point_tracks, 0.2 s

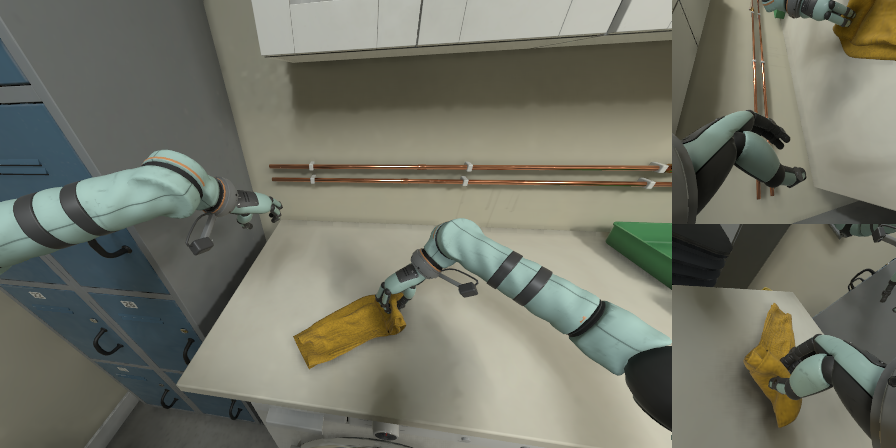R 129 188 505, -2 84 54, -100 3 -7, 5, tips 14 32 104, 18 50 105, 4 49 104. L -163 -5 489, -18 39 90, -88 35 -33, 39, tips 12 -13 105, 18 -65 105, 3 -65 106. Base. Head 15 24. Camera 480, -4 -84 -54
0: (401.8, 267.5, 0.440)
1: (397.7, 306.0, 0.506)
2: (386.9, 306.7, 0.504)
3: (0.014, 0.032, 0.104)
4: (0.018, 0.050, 0.105)
5: (0.004, 0.049, 0.104)
10: (252.1, 192.0, 0.381)
11: (247.0, 225.2, 0.480)
12: (273.7, 216.0, 0.499)
13: (0.012, -0.013, 0.105)
14: (0.018, -0.065, 0.105)
15: (0.003, -0.065, 0.106)
base: (0.000, 0.000, 0.000)
head: (0.260, 0.419)

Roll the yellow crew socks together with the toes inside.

0: (394.2, 268.0, 0.436)
1: (397.4, 305.8, 0.502)
2: (388.6, 307.3, 0.501)
3: (0.014, 0.044, 0.099)
4: (0.017, 0.042, 0.102)
5: (0.004, 0.045, 0.103)
10: (252.1, 192.0, 0.381)
11: (247.0, 225.2, 0.480)
12: (273.8, 216.0, 0.499)
13: (0.013, -0.013, 0.105)
14: (0.018, -0.064, 0.105)
15: (0.003, -0.065, 0.105)
head: (0.260, 0.421)
